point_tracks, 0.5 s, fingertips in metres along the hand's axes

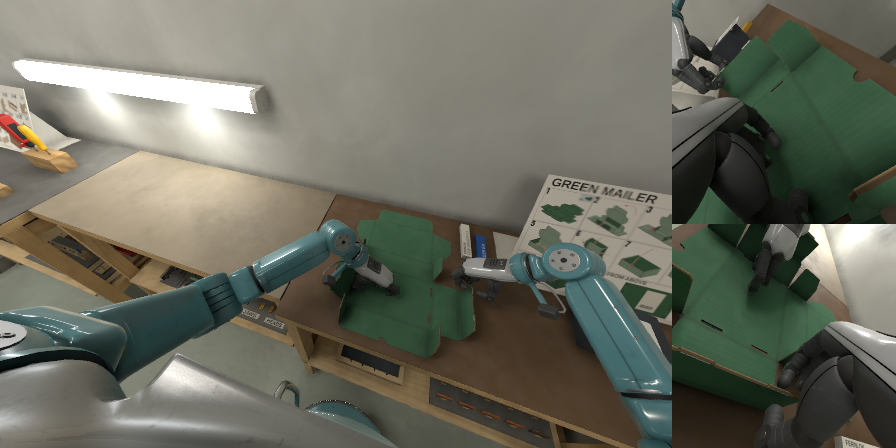R 336 169 581, 1 69 72, -79 -44 43, 14, tips 16 18 106, 20 52 107, 6 43 74. L 106 189 621, 3 68 73, -97 -15 18, 36, tips 15 -13 111, 15 -83 114, 7 -44 74. Base. Head 19 47. Camera 587, 0 -68 -73
0: (486.9, 261.9, 0.494)
1: (471.4, 291.7, 0.574)
2: (457.8, 284.3, 0.588)
3 thumb: (0.016, 0.018, 0.106)
4 index: (0.020, 0.052, 0.107)
5 middle: (0.006, 0.043, 0.074)
10: (378.3, 267.8, 0.533)
11: (363.2, 289.0, 0.626)
12: (383.5, 293.1, 0.616)
13 thumb: (0.015, -0.013, 0.111)
14 index: (0.015, -0.083, 0.114)
15 middle: (0.007, -0.044, 0.074)
base: (0.000, 0.000, 0.000)
head: (0.330, 0.818)

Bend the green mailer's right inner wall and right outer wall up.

0: (486.8, 261.8, 0.496)
1: (469.6, 290.6, 0.577)
2: (459.5, 285.2, 0.588)
3 thumb: (0.017, 0.027, 0.107)
4 index: (0.019, 0.051, 0.108)
5 middle: (0.006, 0.043, 0.075)
10: (378.2, 270.7, 0.542)
11: (360.8, 290.9, 0.634)
12: (383.9, 295.8, 0.624)
13 thumb: (0.015, -0.010, 0.112)
14 index: (0.013, -0.095, 0.116)
